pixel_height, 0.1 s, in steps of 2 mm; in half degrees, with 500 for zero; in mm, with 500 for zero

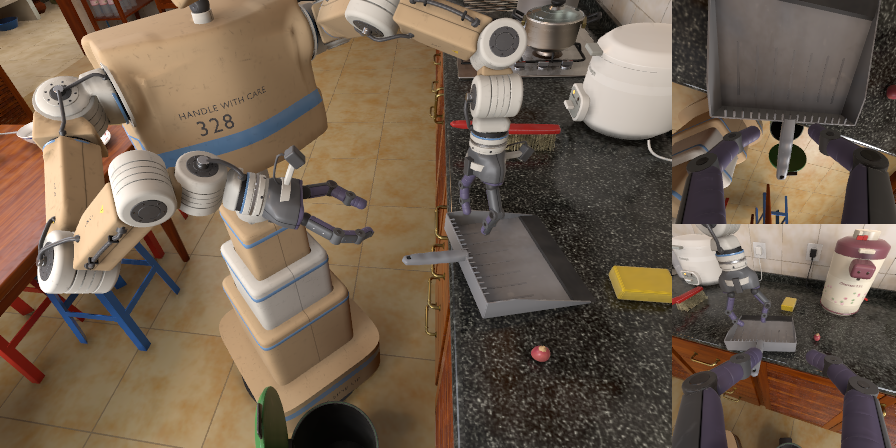R -4 421 450, 90 42 8, 9 0 -100, 46, tips 0 -31 146, 0 31 147. L 216 554 566, -2 99 -13, 27 -12 -96, 50, tips 0 34 146, 0 -33 146. Camera 1557, -7 69 72, 100 10 0

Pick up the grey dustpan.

R368213566500500500501t500500500i500500500 L496195509479469503507t500504500i500496500
